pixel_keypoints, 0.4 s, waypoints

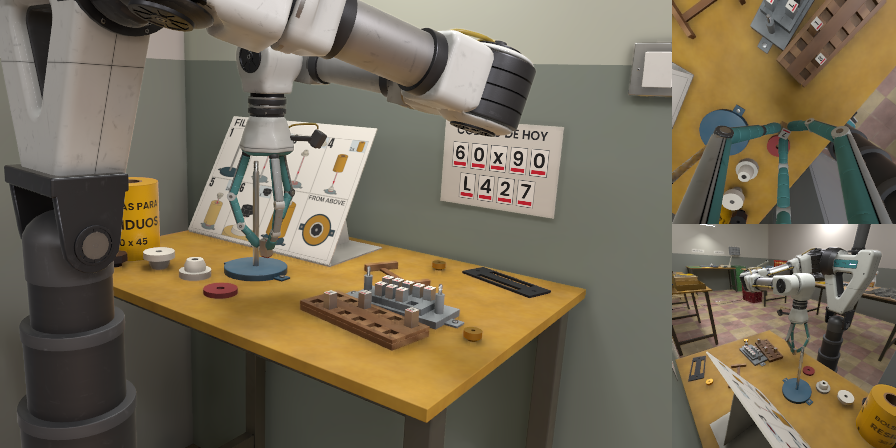R -114 28 1028, -3 97 24, -57 18 -80, 14, tips 0 -12 199, 12 6 199, -13 7 199. Base. Camera 1162, 3 -97 -23

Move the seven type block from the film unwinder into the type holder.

R524426457523538447510537473t500500500i496499499m504498499 B500500500
